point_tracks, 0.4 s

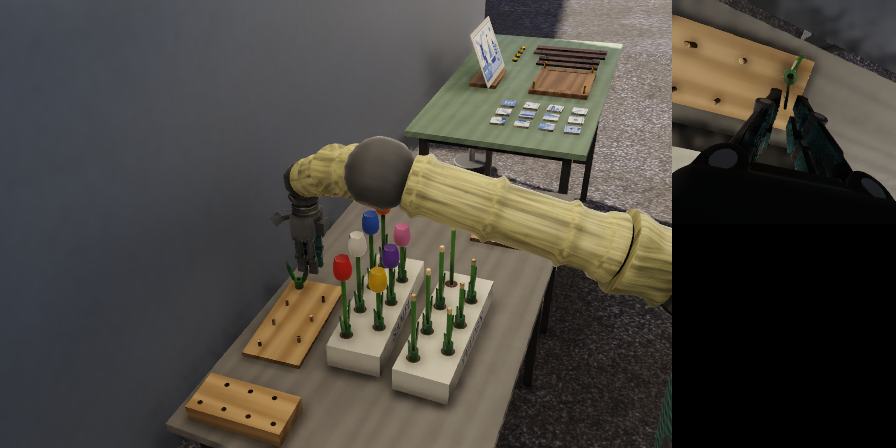R -62 94 1646, 5 85 53, 36 -51 78, 19. Base. Camera 1043, -5 -85 -53
0: (305.7, 219.8, 1.583)
1: (306.3, 266.1, 1.631)
2: (312.5, 257.3, 1.661)
base: (0.000, 0.000, 0.000)

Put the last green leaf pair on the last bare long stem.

0: (306.1, 221.6, 1.585)
1: (308.2, 265.6, 1.641)
2: (311.4, 261.0, 1.657)
